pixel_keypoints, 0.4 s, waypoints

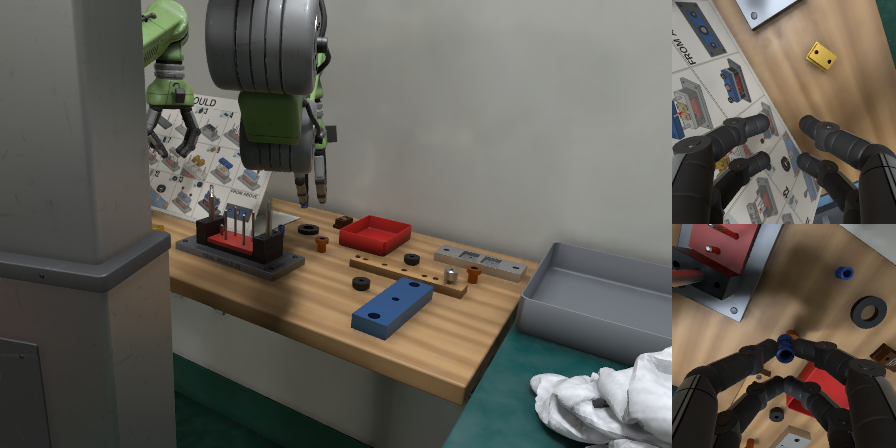R -45 -55 1004, 5 95 31, 2 -31 95, 9, tips 18 -11 146, 18 14 146, -18 5 146, -18 -6 147. L -352 -159 1108, -7 95 32, -87 10 -48, 24, tips 18 20 146, 18 -20 146, -18 -20 146, -18 20 146. Base. Camera 388, 7 -95 -32

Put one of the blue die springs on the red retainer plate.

R392346469394445469401442459t500510495i500485493m500484492r500518491 L335303500324389499348388501t500500500i500500500m500500500r500500500 B500500500
